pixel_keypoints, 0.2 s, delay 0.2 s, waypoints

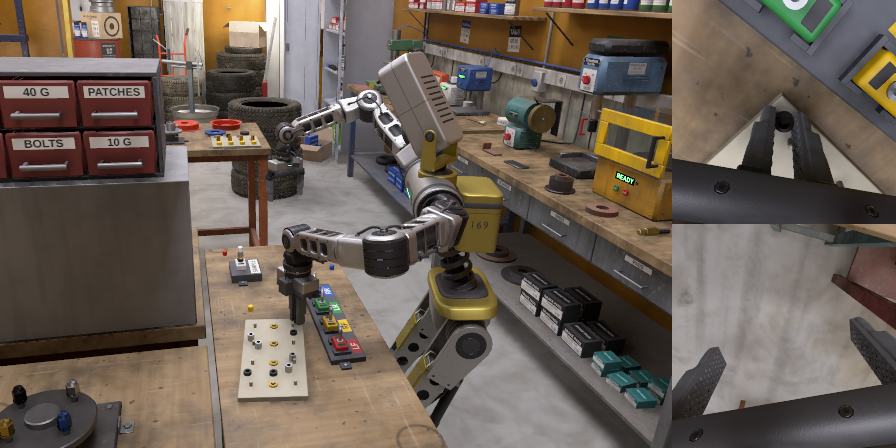R -170 -99 1958, -4 93 36, -76 21 -62, 110. L -94 227 1423, -3 93 37, 62 31 -72, 16. Base. Camera 757, 4 -93 -36

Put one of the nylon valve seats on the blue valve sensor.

R449403500464450500433460500 L468535526470603528465599520 B500500500
